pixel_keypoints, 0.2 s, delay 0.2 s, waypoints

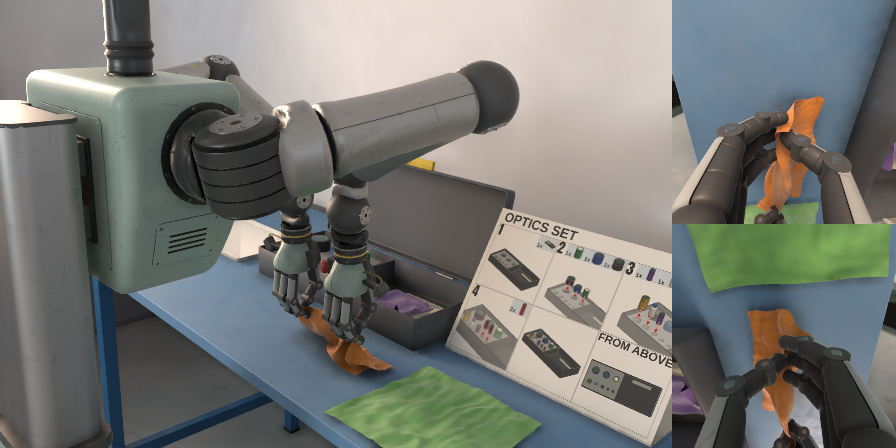R 32 196 1267, 4 93 36, -76 26 -60, 0, tips 0 -6 143, 23 4 144, 0 11 147, -23 4 144. L -68 165 1384, 5 94 35, 76 -26 59, 0, tips 0 4 143, 23 -5 144, 0 -13 147, -23 -5 144. Base. Camera 647, 2 -95 -30

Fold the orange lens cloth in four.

R510580498516666498506673495t500506498i500501500m500494497r500500500 L457547497465627498455633495t500495498i500500500m500508497r500500500 B500501500
